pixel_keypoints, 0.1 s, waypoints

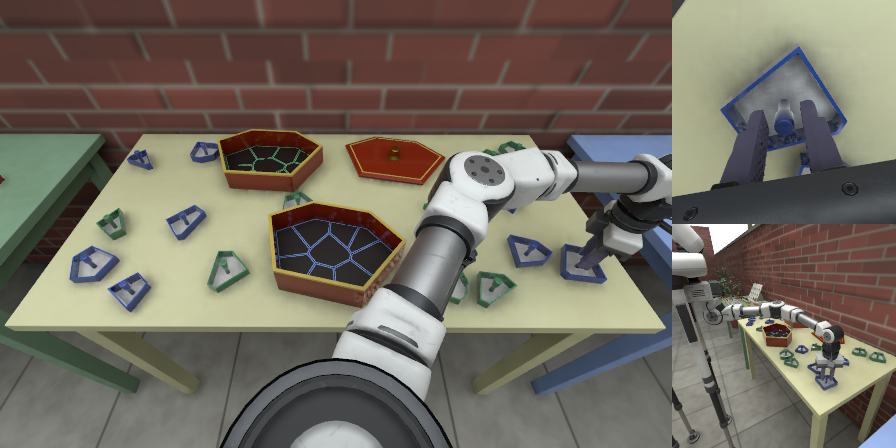R 539 73 651, 0 65 76, -51 65 -56, 28. Base. Head 0 50. Camera 582, 0 -65 -76

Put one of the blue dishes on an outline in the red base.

R788495500748544488747554512 B500500500 E495500
